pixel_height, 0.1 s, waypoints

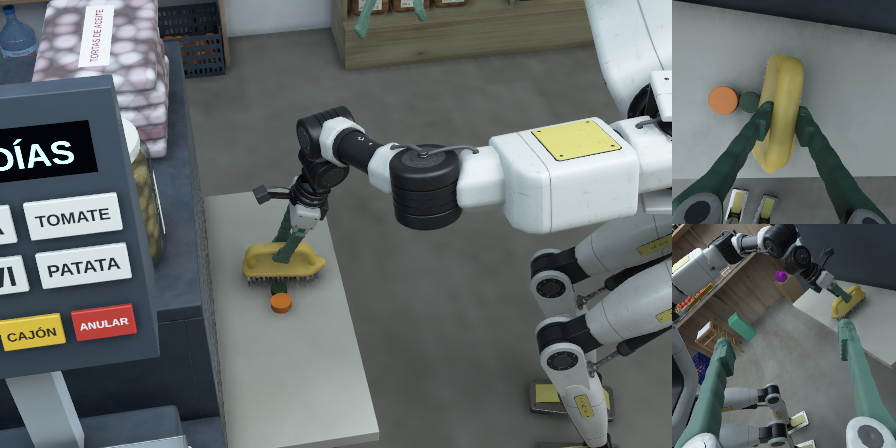R 108 925 1588, -11 26 -96, -88 43 22, 124. L -112 1215 1211, -35 94 5, -9 -9 99, 23. Camera 1292, 0 69 73, 100 0 0

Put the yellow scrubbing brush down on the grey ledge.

R389021367 L281244080500501499494
